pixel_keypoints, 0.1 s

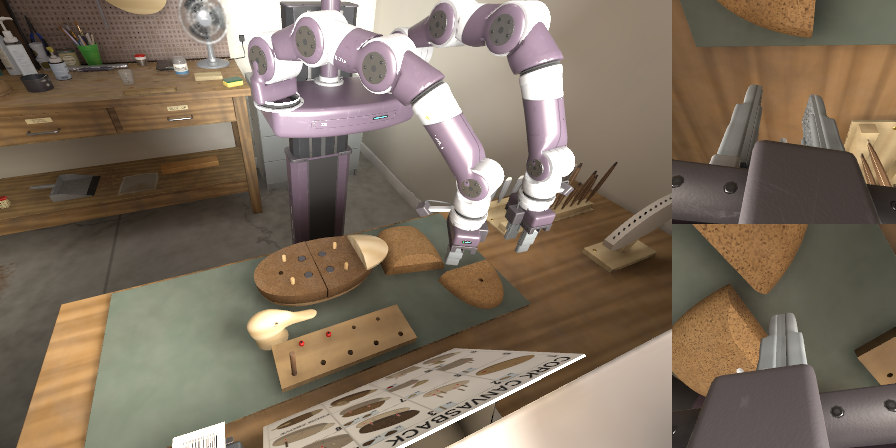R 269 81 716, 3 72 69, -17 68 -71, 0. L 452 43 771, 10 73 67, -17 -65 74, 36. Base. Camera 644, 4 -76 -65

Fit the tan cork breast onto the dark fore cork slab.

R626499508 L691472506 B500500500
